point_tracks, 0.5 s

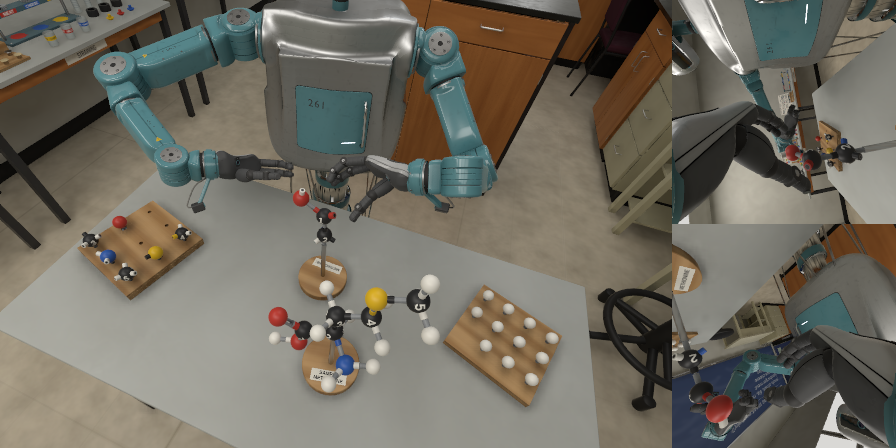R -120 -112 763, 94 16 -31, 35 -33 88, 43, tips 15 18 125, 23 75 126, 7 76 126. L 18 -54 691, -81 55 23, 43 81 -41, 78, tips 15 0 125, 24 -92 126, 7 -94 125. Base. Camera 779, 5 -64 -77
0: (234.2, 166.4, 0.801)
1: (273.2, 175.1, 0.735)
2: (287.1, 169.4, 0.791)
3: (0.015, 0.018, 0.125)
4: (0.023, 0.075, 0.126)
5: (0.007, 0.076, 0.126)
10: (395.1, 160.4, 0.664)
11: (355.3, 215.5, 0.671)
12: (333.4, 177.2, 0.711)
13: (0.015, 0.000, 0.125)
14: (0.024, -0.092, 0.126)
15: (0.007, -0.094, 0.125)
base: (0.000, 0.000, 0.000)

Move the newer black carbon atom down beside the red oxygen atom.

0: (234.0, 166.2, 0.800)
1: (273.0, 175.1, 0.735)
2: (287.0, 169.3, 0.791)
10: (390.1, 178.5, 0.659)
11: (340.8, 221.5, 0.678)
12: (333.4, 194.0, 0.718)
13: (0.015, -0.013, 0.125)
14: (0.024, -0.078, 0.126)
15: (0.007, -0.079, 0.125)
